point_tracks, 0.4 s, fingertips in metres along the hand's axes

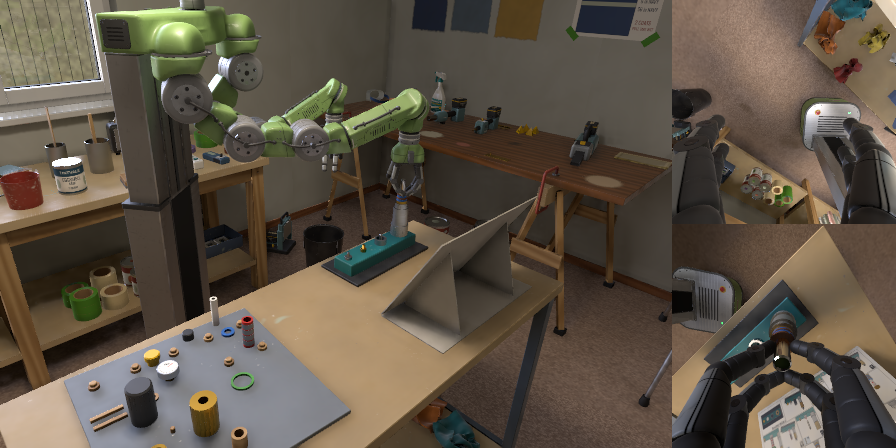R 204 -99 1456, -3 90 44, 100 -1 7, 14, tips 19 -15 147, 18 15 146, -18 6 143, -18 -5 144. L -11 -228 1796, -3 90 44, -15 43 -89, 126, tips 18 74 147, 18 -74 147, -18 -74 147, -18 74 147. Base. Camera 751, 2 -90 -44
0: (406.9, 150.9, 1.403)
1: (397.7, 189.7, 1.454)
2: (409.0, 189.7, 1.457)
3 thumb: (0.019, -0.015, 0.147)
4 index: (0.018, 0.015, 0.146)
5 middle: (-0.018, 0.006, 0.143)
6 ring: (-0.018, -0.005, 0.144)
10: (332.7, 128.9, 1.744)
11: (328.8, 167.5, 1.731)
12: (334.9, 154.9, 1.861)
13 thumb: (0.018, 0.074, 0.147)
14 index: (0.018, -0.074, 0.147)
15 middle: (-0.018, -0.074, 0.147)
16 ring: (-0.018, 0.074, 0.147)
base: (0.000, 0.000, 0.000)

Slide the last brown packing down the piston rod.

0: (407.0, 151.1, 1.401)
1: (400.0, 189.9, 1.453)
2: (406.7, 189.9, 1.454)
3 thumb: (0.019, -0.001, 0.141)
4 index: (0.018, -0.004, 0.138)
5 middle: (-0.018, -0.005, 0.138)
6 ring: (-0.018, 0.005, 0.139)
